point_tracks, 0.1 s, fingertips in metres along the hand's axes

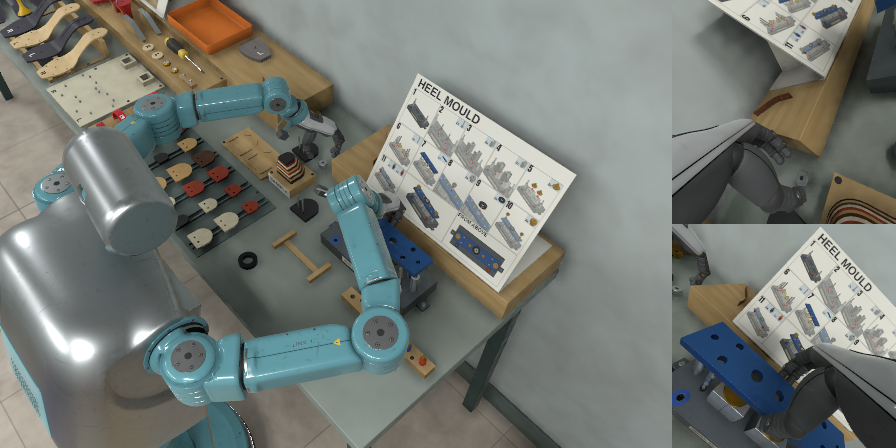R 96 10 1326, 0 63 78, 75 -52 41, 52, tips 15 13 124, 24 80 126, 7 80 125. L -35 -188 1590, 1 63 78, -98 15 -12, 44, tips 15 -17 124, 24 -76 125, 7 -76 125. Base. Camera 1176, -1 -63 -78
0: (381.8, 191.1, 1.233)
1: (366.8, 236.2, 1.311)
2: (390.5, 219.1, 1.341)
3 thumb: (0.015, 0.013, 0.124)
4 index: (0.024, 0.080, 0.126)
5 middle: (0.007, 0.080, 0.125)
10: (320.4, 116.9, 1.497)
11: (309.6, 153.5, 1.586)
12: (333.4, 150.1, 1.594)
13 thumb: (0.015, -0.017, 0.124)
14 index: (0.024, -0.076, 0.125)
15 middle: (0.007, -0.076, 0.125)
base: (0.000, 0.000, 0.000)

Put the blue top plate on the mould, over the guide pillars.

0: (381.8, 191.3, 1.232)
1: (369.3, 234.5, 1.314)
2: (388.1, 220.7, 1.338)
3 thumb: (0.016, 0.037, 0.120)
4 index: (0.023, 0.068, 0.125)
5 middle: (0.006, 0.069, 0.123)
10: (320.3, 116.9, 1.497)
11: (309.4, 153.5, 1.586)
12: (333.4, 150.1, 1.594)
13 thumb: (0.015, -0.017, 0.125)
